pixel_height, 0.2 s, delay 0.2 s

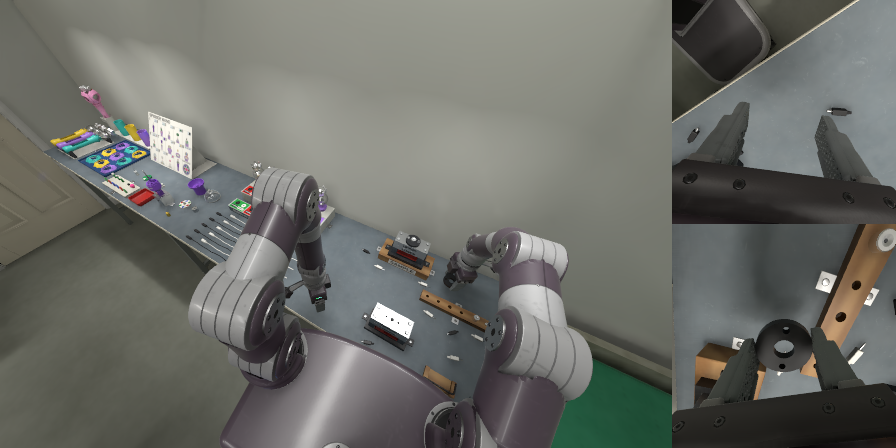R 436 776 389, 1 100 1, -5 1 -100, 55. L -64 738 307, 0 100 0, -31 0 95, 70. Base. Camera 867, 0 76 65, 100 0 0

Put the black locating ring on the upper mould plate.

R426280133499513501490 L316296129 B500500500
